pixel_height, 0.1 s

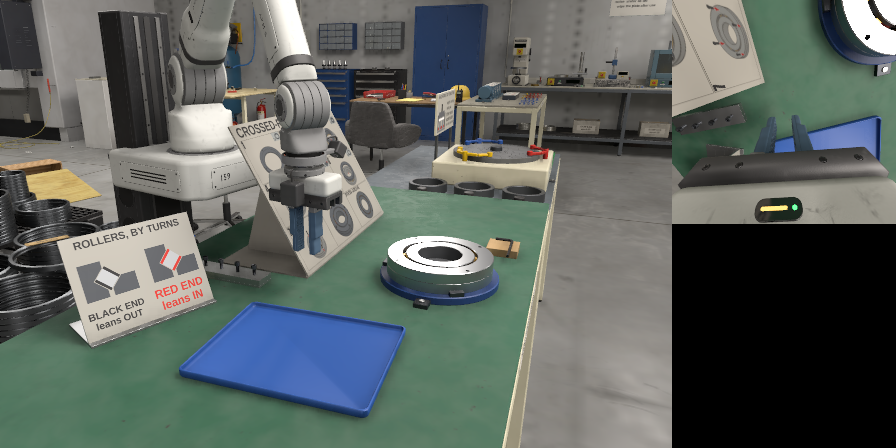R -50 301 804, 0 100 1, 85 0 -52, 22. Base. Camera 389, 0 31 95, 100 1 0

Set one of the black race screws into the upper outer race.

R285243085505488497500
